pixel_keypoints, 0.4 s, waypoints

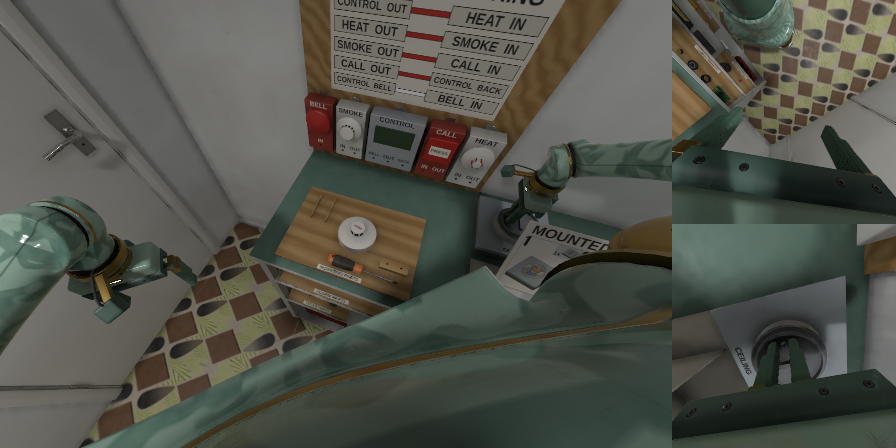R 501 -22 708, 0 55 84, 35 -78 52, 15. L -337 125 471, 0 54 84, -94 30 -19, 110. Base. Camera 1512, 0 -54 -84

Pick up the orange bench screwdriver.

R713424434 L317551577335587588372589534 B500500500
